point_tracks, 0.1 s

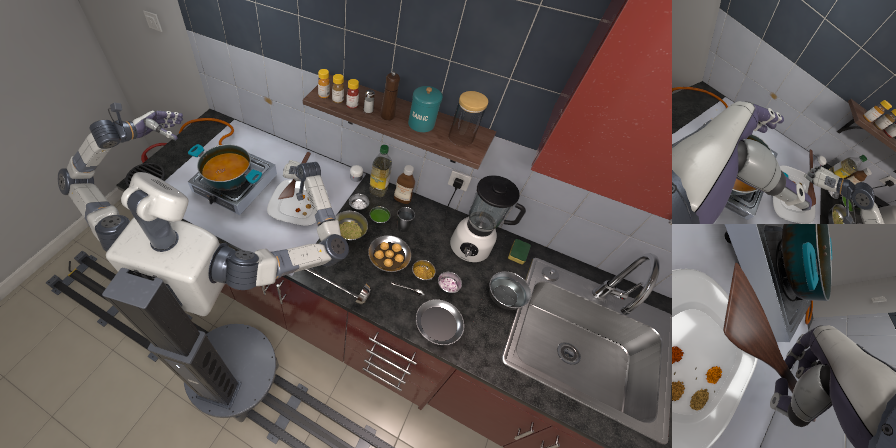R -170 -202 1719, 18 5 98, -95 -26 18, 5, tips 18 32 106, 18 60 108, 6 44 66, -10 41 59, -22 41 53. L -553 -338 1373, 92 18 36, 9 77 -63, 96, tips 15 12 123, 21 -106 124, 4 -106 125, -13 -107 122, -28 -104 102. Base. Camera 2275, 1 -60 -80
0: (287.8, 171.5, 1.601)
1: (298.6, 177.2, 1.717)
2: (293.1, 175.8, 1.721)
3: (0.018, 0.032, 0.106)
4: (0.018, 0.060, 0.108)
5: (0.006, 0.044, 0.066)
6: (-0.010, 0.041, 0.059)
7: (-0.022, 0.041, 0.053)
10: (137.6, 116.1, 1.330)
11: (172.8, 136.2, 1.337)
12: (178.1, 115.5, 1.410)
13: (0.015, 0.012, 0.123)
14: (0.021, -0.106, 0.124)
15: (0.004, -0.106, 0.125)
16: (-0.013, -0.107, 0.122)
17: (-0.028, -0.104, 0.102)
base: (0.000, 0.000, 0.000)

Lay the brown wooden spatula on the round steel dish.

0: (292.4, 178.0, 1.568)
1: (304.1, 183.8, 1.682)
2: (299.3, 182.2, 1.687)
3: (0.018, 0.034, 0.105)
4: (0.019, 0.056, 0.105)
7: (-0.021, 0.041, 0.053)
10: (137.6, 116.1, 1.330)
11: (172.8, 136.2, 1.337)
12: (178.1, 115.5, 1.409)
